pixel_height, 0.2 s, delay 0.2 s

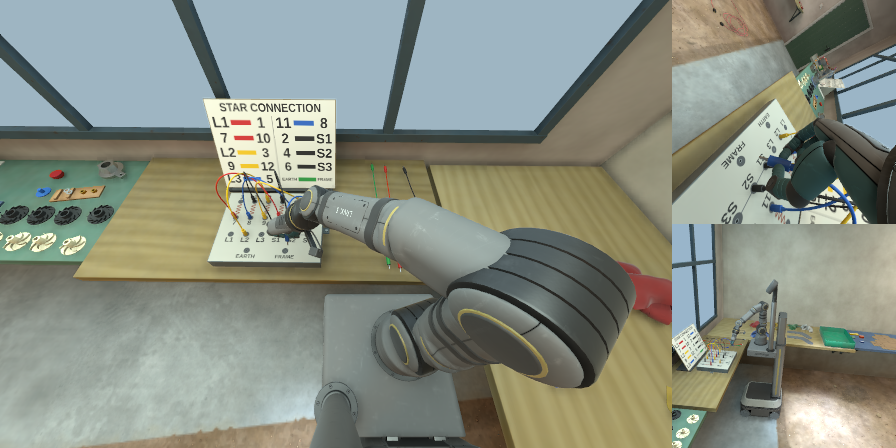R -131 515 295, 1 97 25, -100 -1 6, 2, tips 15 26 90, 16 45 92, 6 37 53. Base. Head 0 57. Camera 664, 0 84 54, 100 0 0

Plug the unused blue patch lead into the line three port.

R268231101531498498498t501511494i503486490m500500501 B500500500 E499500
